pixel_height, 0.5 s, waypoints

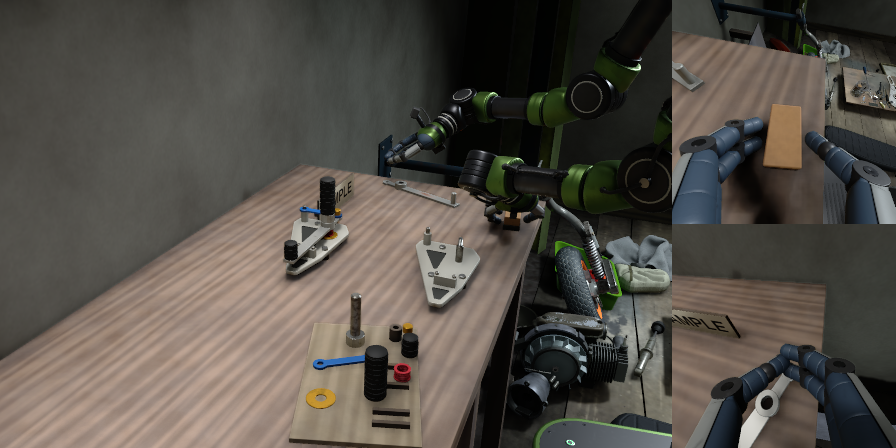R 146 528 1572, -82 57 9, 11 0 99, 0, tips 0 -3 143, 12 5 145, -12 5 145. L 397 572 1309, 21 68 70, 96 0 -28, 46, tips 0 32 145, 12 -31 146, -12 -31 146. Base. Camera 596, 0 41 91, 100 0 0

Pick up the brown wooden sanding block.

R391159067t500499501i500502501m500501500 L512215025499501500484t500491500i500509500m500509500 B500500500
